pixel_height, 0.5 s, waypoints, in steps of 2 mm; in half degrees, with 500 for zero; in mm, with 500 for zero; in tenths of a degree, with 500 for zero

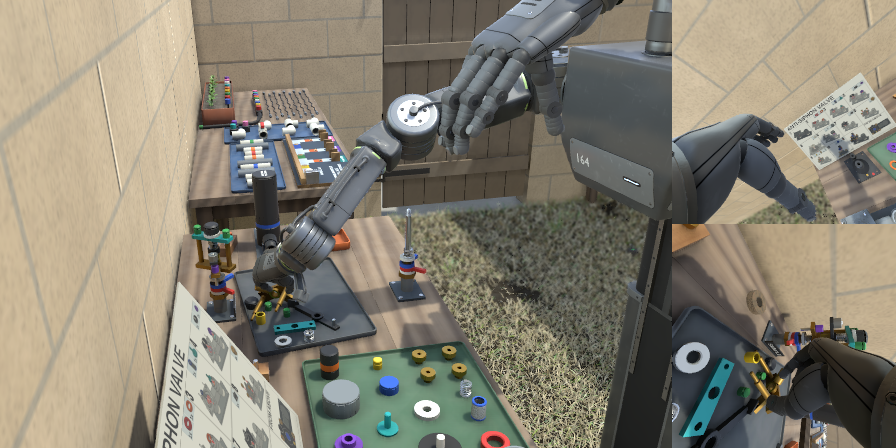R -127 590 1031, 15 81 57, -97 1 25, 15, tips 13 20 104, 13 59 105, 5 37 63, -8 34 55, -18 33 50. L 136 139 498, 0 100 0, 96 0 29, 81, tips 13 10 103, 18 -89 104, 3 -90 105, -11 -90 102, -24 -88 86. Base. Camera 1522, -1 40 91, 100 3 0

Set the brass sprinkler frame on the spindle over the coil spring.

R280298448500500500501t500499500i500500500m500500500r500500499l500500499 L502129691500500500500 B500500500
